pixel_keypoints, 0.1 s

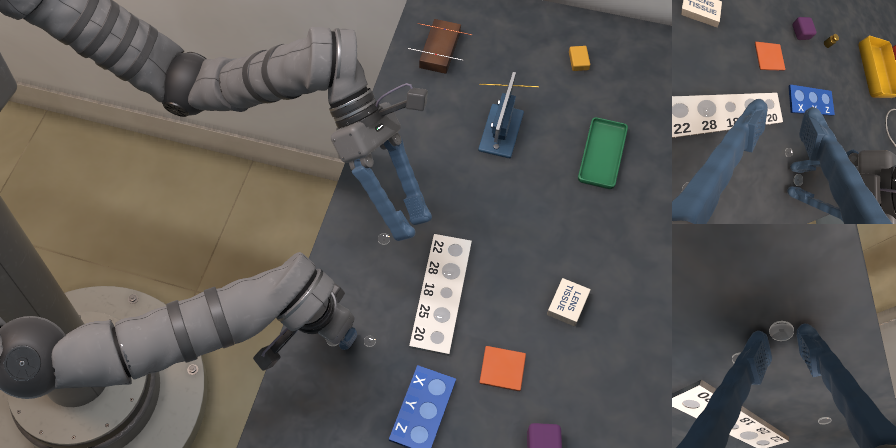R 0 160 1473, 20 30 93, -81 -48 33, 25. L 103 -4 1373, 45 87 21, -54 45 -71, 32. Camera 2169, -5 -50 -86

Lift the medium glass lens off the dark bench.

R481633502511670502487647502 L535381500563508499583481501
